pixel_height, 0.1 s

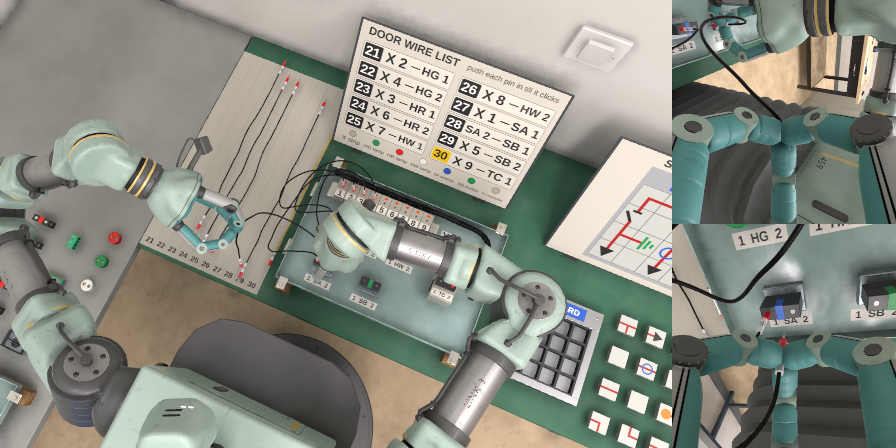R -16 1054 226, -17 99 1, 43 9 -90, 0, tips 0 -9 132, 6 3 132, -7 5 132. L -159 856 230, 78 53 -34, 61 -77 20, 0, tips 0 5 133, 6 -6 134, -9 -6 131. Base. Camera 1196, 0 96 27, 100 0 0

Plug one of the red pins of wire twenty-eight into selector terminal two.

R330260123500499499501t500513491i485492485m517489484 L234233311500500500501t500495496i494505495m502501499 B500500500
